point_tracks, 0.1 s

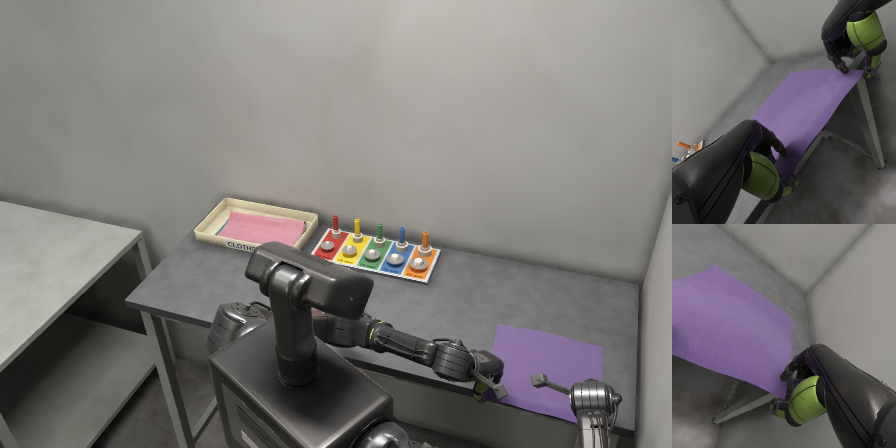R 527 409 1392, 9 78 62, 54 -57 62, 17, tips 15 25 124, 15 69 125, 7 44 74, -10 40 66, -21 39 59. L 336 373 1459, 13 77 63, -70 52 -49, 17, tips 15 -24 124, 15 -69 126, 7 -43 74, -10 -40 66, -21 -39 59. Base. Camera 1172, -5 -82 -57
0: (592.8, 380.9, 1.317)
1: (581.5, 422.9, 1.381)
2: (586.8, 410.0, 1.404)
3: (0.015, 0.025, 0.124)
4: (0.015, 0.069, 0.125)
5: (0.007, 0.044, 0.074)
6: (-0.010, 0.040, 0.066)
7: (-0.021, 0.039, 0.059)
10: (487.6, 356.5, 1.384)
11: (481.7, 396.4, 1.450)
12: (491.4, 385.8, 1.468)
13: (0.015, -0.024, 0.124)
14: (0.015, -0.069, 0.126)
15: (0.007, -0.043, 0.074)
16: (-0.010, -0.040, 0.066)
17: (-0.021, -0.039, 0.059)
base: (0.000, 0.000, 0.000)

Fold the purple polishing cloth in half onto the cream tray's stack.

0: (589.9, 389.0, 1.309)
1: (580.8, 425.4, 1.383)
2: (586.4, 411.4, 1.403)
3: (0.015, 0.024, 0.124)
4: (0.015, 0.068, 0.125)
5: (0.007, 0.044, 0.073)
7: (-0.021, 0.039, 0.060)
10: (483.4, 363.2, 1.378)
11: (481.8, 399.0, 1.452)
12: (491.6, 387.1, 1.467)
14: (0.015, -0.068, 0.125)
17: (-0.021, -0.039, 0.058)
